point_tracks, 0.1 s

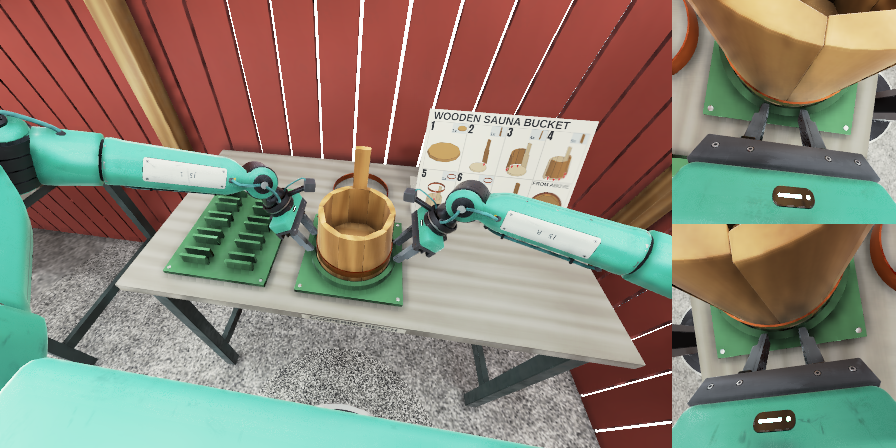R 160 65 669, -49 53 69, 16 -72 67, 44. L -66 38 691, 49 64 59, -16 74 -66, 44. Base. Camera 1390, 0 -67 -74
0: (433.5, 223.4, 0.586)
1: (398.2, 258.8, 0.648)
2: (398.0, 238.9, 0.691)
10: (282.0, 206.6, 0.620)
11: (307.2, 247.2, 0.670)
12: (312.6, 228.3, 0.712)
base: (0.000, 0.000, 0.000)

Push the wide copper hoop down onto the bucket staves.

0: (431.3, 224.0, 0.589)
1: (396.3, 259.2, 0.651)
2: (396.3, 239.4, 0.694)
10: (284.0, 207.2, 0.623)
11: (308.9, 247.8, 0.672)
12: (314.2, 229.1, 0.715)
